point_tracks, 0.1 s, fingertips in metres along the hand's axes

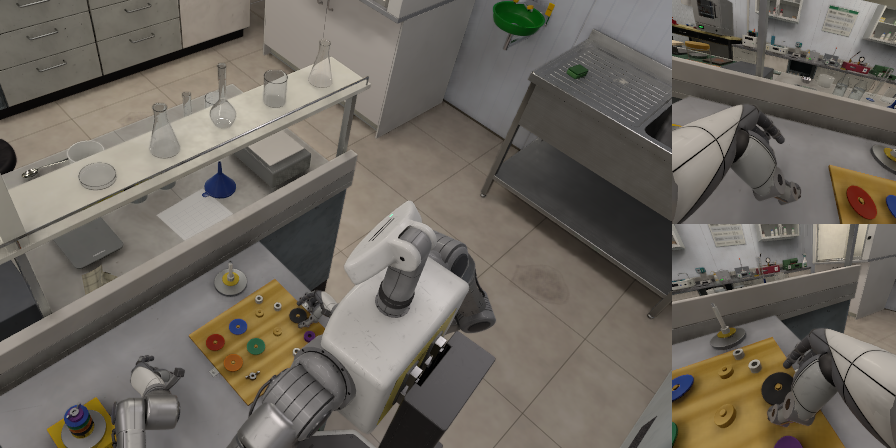R -110 281 1758, -75 48 46, -7 -75 66, 42, tips 12 11 134, 16 91 136, 7 47 80, -11 43 71. L -465 380 1506, 16 -1 99, 92 35 -15, 45, tips 12 -9 134, 16 -93 136, 7 -47 81, -11 -43 72. Camera 1523, 13 -66 -74
0: (328.2, 296.4, 1.703)
1: (300.2, 320.6, 1.738)
2: (299.7, 303.9, 1.778)
3 thumb: (0.012, 0.011, 0.134)
4 index: (0.016, 0.091, 0.136)
5 middle: (0.007, 0.047, 0.080)
6 ring: (-0.011, 0.043, 0.071)
10: (140.1, 376.3, 1.388)
11: (173.2, 368.6, 1.502)
12: (152.2, 359.3, 1.511)
13 thumb: (0.012, -0.009, 0.134)
14 index: (0.016, -0.093, 0.136)
15 middle: (0.007, -0.047, 0.081)
16 ring: (-0.011, -0.043, 0.072)

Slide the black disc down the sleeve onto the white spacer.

0: (326.4, 297.3, 1.706)
1: (298.5, 321.6, 1.741)
2: (298.0, 304.8, 1.782)
5 middle: (0.007, 0.047, 0.079)
10: (140.2, 376.3, 1.388)
11: (173.3, 368.6, 1.501)
12: (152.4, 359.4, 1.511)
